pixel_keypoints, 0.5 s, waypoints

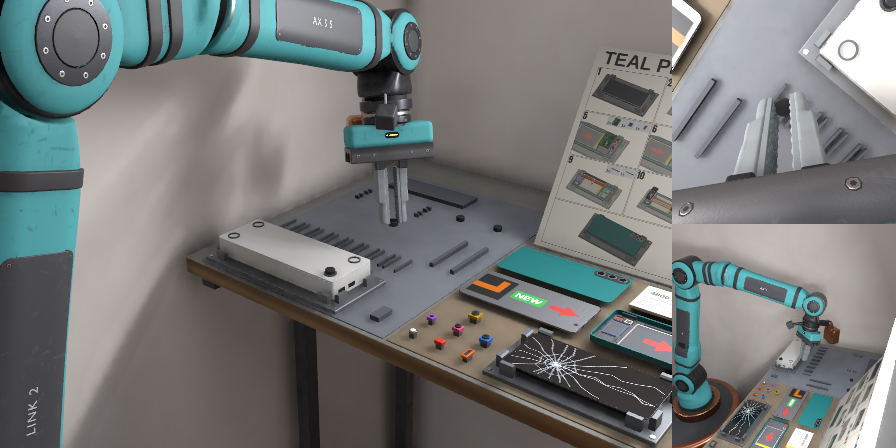R 76 -13 1113, 7 99 16, -98 9 -15, 11. Camera 1337, -2 -91 -41

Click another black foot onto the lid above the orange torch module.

R513384475524520473509521476
